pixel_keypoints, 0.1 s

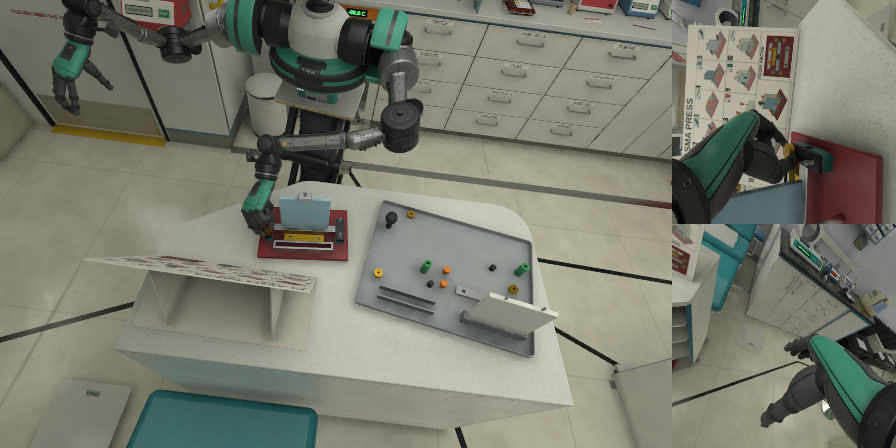R -657 -340 941, -8 54 84, -45 73 -52, 96, tips 15 -12 123, 21 106 124, 4 106 125, -13 107 122, -28 104 102. L -187 14 951, 32 82 48, 69 -55 48, 6, tips 20 -34 123, 15 -65 125, 7 -44 67, -10 -40 59, -21 -39 53. Base. Camera 868, 8 -55 -83

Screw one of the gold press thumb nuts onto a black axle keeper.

R232249500t500500500 L414447506433504499428509504t496475490i506530487m500500498r500499498l500500499
